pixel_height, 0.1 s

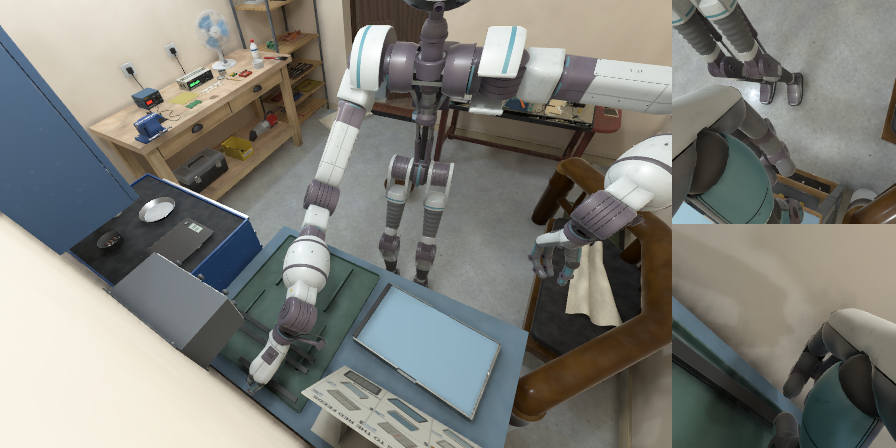R -320 955 262, -39 92 2, -55 -21 -81, 7, tips 24 38 133, 26 78 136, 9 54 92. L 535 783 454, 7 89 -46, 26 -46 -85, 25, tips 21 -35 153, 30 -81 155, 6 -81 155. Base. Camera 992, -8 74 67, 99 10 0

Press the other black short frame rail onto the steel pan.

R262375036500500500499t500500500i500500500m500500500 L554274209500500500499t500500500m500500500 B500500500
